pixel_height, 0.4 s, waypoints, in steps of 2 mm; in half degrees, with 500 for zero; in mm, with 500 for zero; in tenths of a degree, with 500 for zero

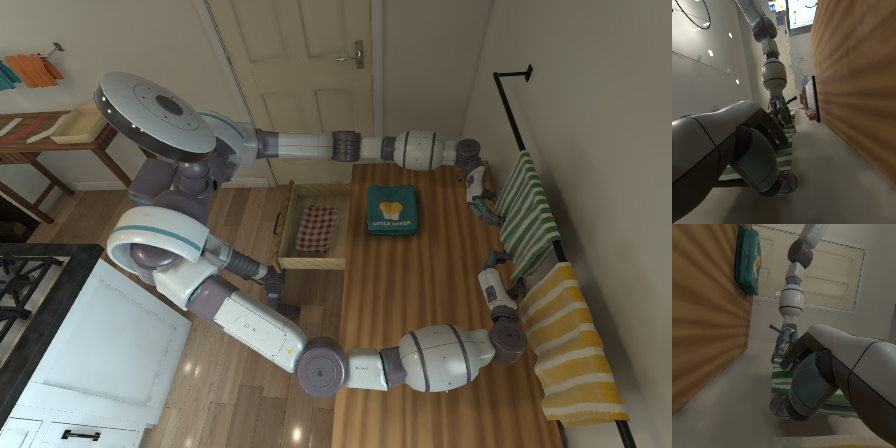R 410 905 443, 76 34 56, -49 -27 83, 53, tips 22 21 153, 30 95 155, 6 95 154. L 438 907 648, 66 32 -68, 62 26 74, 54, tips 21 -21 153, 30 -95 155, 6 -96 155. Base. Camera 1886, -10 81 58, 99 12 0

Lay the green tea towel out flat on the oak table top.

R509270490500500500501t499500500i500500500m500500500 L499214490500500500499t500499500i500500500m500501500 B500500500
